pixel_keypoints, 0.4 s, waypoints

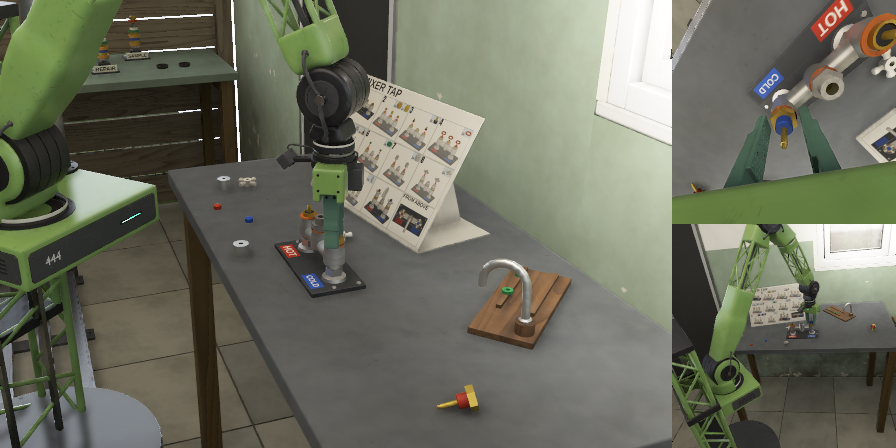R -3 27 1294, 0 92 40, 15 -40 90, 37. Base. Camera 616, 0 -92 -40

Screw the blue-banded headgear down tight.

R497418500496535500498513500 B500500500
